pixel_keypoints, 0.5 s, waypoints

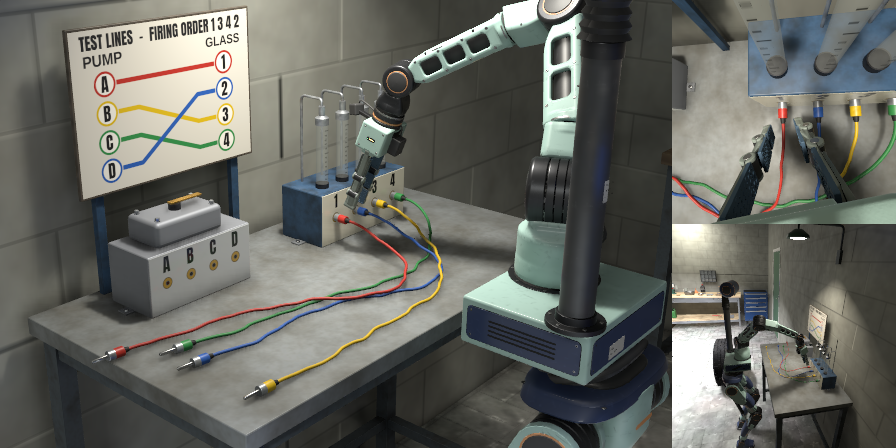R 45 -59 1996, -31 82 49, 48 -31 82, 34. Base. Camera 1627, 0 -94 -35

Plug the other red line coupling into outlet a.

R479416433455503423458489428 B500500500
